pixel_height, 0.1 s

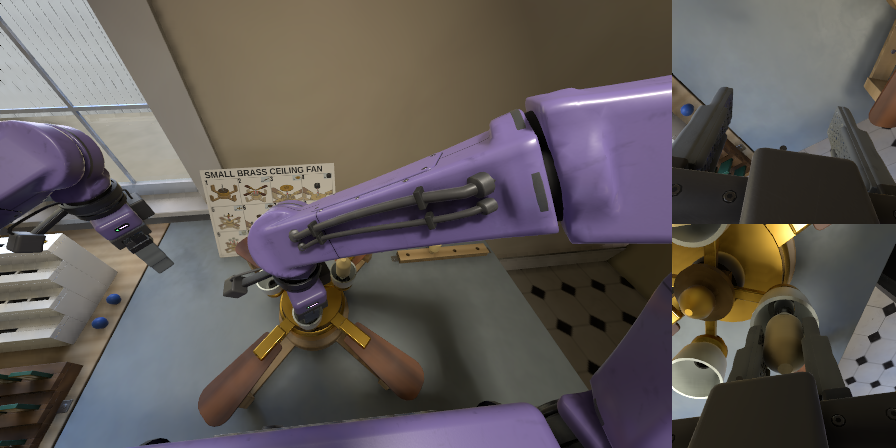R -55 418 167, 0 100 0, 47 0 -88, 30. L -359 362 252, 0 100 0, 78 0 -63, 81. Base. Camera 673, 0 75 67, 100 0 0

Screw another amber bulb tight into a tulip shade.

R305305256500500500490 L151251311 B500500500
